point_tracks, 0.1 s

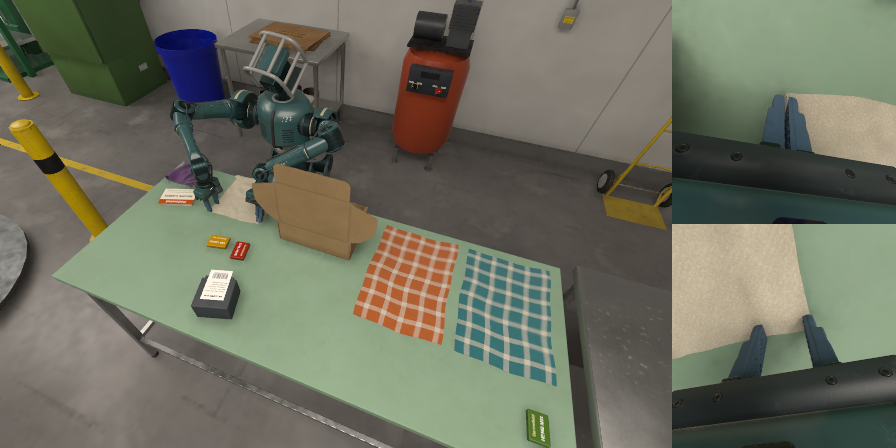R -536 -82 1448, -2 68 74, -36 68 -63, 41. L -320 -21 1394, -14 87 48, -93 -28 23, 2. Base. Camera 1857, 2 -68 -74
0: (204.6, 183.2, 1.359)
1: (216.2, 199.7, 1.467)
2: (207.8, 208.8, 1.428)
10: (259.7, 191.9, 1.337)
11: (256.3, 217.2, 1.397)
12: (261.0, 218.7, 1.392)
base: (0.000, 0.000, 0.000)

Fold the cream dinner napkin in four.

0: (204.9, 183.9, 1.362)
1: (216.0, 200.8, 1.468)
2: (208.5, 209.0, 1.433)
10: (259.7, 192.0, 1.336)
11: (256.4, 217.3, 1.396)
12: (260.9, 218.8, 1.391)
